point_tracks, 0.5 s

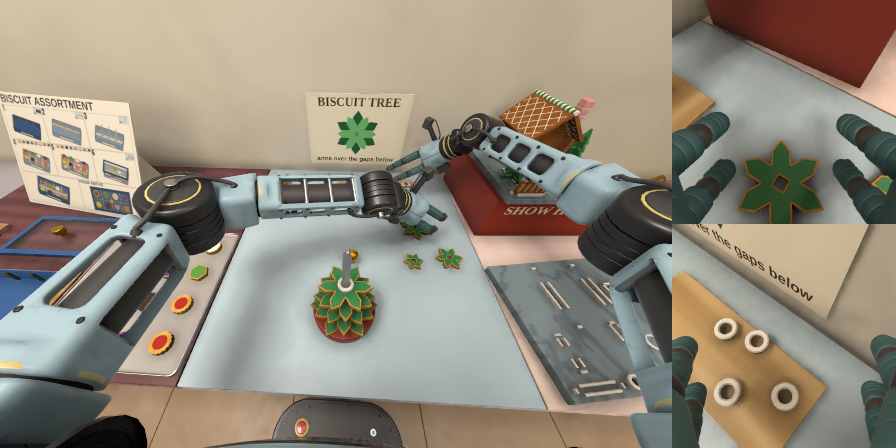R 219 -177 678, -42 8 90, 80 -44 41, 112, tips 19 -66 132, 19 66 131, -19 66 131, -19 -66 131. L 226 -31 569, 68 10 72, 52 62 -58, 70, tips 19 42 128, 19 -44 130, -19 -43 128, -19 44 130. Base. Head 3 47. Camera 458, 0 -68 -73
0: (441.1, 149.8, 0.570)
1: (392.4, 172.3, 0.651)
2: (421.4, 157.7, 0.705)
3: (0.019, -0.066, 0.132)
4: (0.019, 0.066, 0.131)
5: (-0.019, 0.066, 0.131)
6: (-0.019, -0.066, 0.131)
10: (401.7, 202.8, 0.482)
11: (437.9, 221.7, 0.543)
12: (411.0, 200.7, 0.595)
13: (0.019, 0.042, 0.128)
14: (0.019, -0.044, 0.130)
15: (-0.019, -0.043, 0.128)
16: (-0.019, 0.044, 0.130)
base: (0.000, 0.000, 0.000)
head: (0.052, 0.820)

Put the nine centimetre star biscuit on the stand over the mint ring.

5: (-0.019, 0.067, 0.131)
10: (398.0, 214.9, 0.513)
11: (429.6, 229.1, 0.579)
12: (410.1, 212.9, 0.620)
13: (0.019, 0.037, 0.126)
14: (0.019, -0.034, 0.126)
15: (-0.019, -0.033, 0.125)
16: (-0.019, 0.034, 0.126)
head: (0.055, 0.820)
